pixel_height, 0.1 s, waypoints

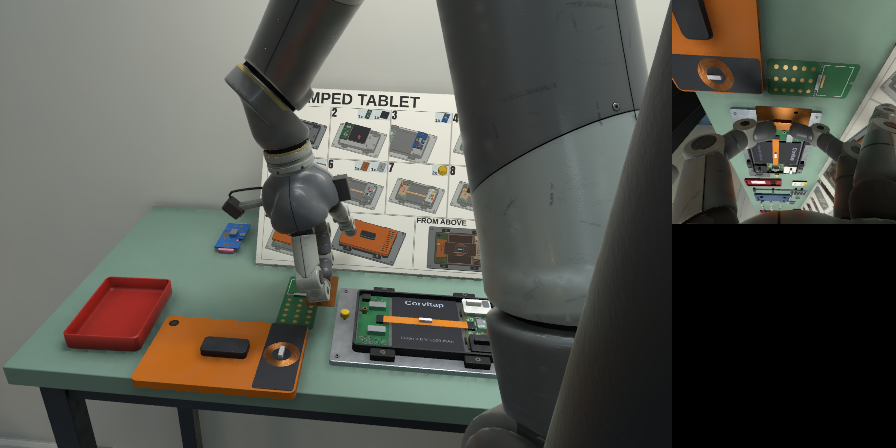R -7 414 628, 24 97 -2, 9 0 100, 16, tips 0 -22 159, 30 118 162, 0 17 161, -30 126 156. Base. Camera 476, 1 46 89, 100 -2 0

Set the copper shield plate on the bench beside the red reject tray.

R287277061500500501486t500507496i500504497m500488494r500499501 B500500501
